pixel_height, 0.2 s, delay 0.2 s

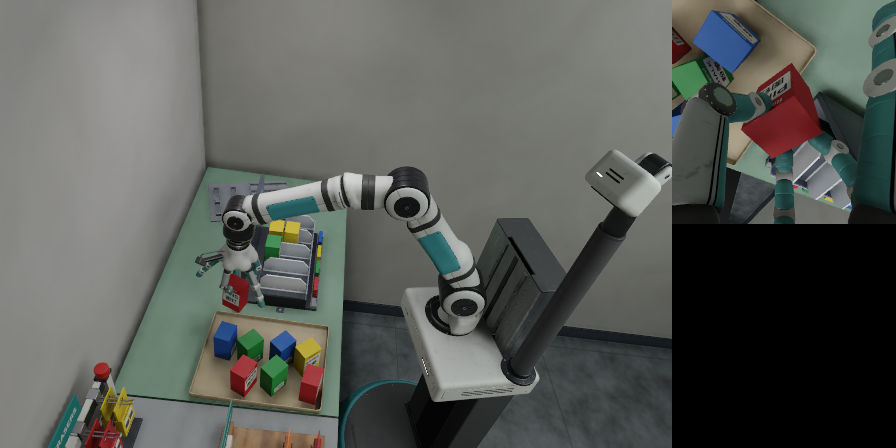R -142 1033 909, -3 100 0, 42 1 91, 47, tips 0 -31 147, 99 -32 140, 18 26 146, -18 26 147, -98 -32 140. Base. Camera 1228, 9 65 75, 99 -13 0

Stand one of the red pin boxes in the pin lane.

R249260253504424503485t500509496i495501502m497494498r504493497l508502504 B500500500
